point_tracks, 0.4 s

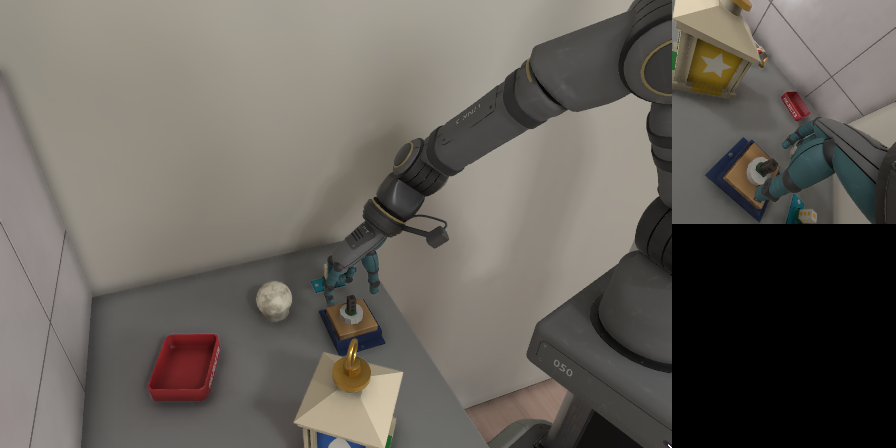R 23 104 727, 1 82 57, -94 20 -27, 39, tips 13 3 106, 13 73 105, 5 37 62. Base. Camera 580, -1 -82 -58
0: (351.5, 227.2, 0.658)
1: (368.6, 287.0, 0.735)
2: (332.0, 296.3, 0.719)
3: (0.013, 0.003, 0.106)
4: (0.013, 0.073, 0.105)
5: (0.005, 0.037, 0.062)
base: (0.000, 0.000, 0.000)

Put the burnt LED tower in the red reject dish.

0: (351.7, 234.8, 0.666)
1: (363.5, 294.6, 0.740)
2: (337.5, 301.1, 0.729)
3: (0.013, 0.015, 0.105)
4: (0.013, 0.060, 0.106)
base: (0.000, 0.000, 0.001)
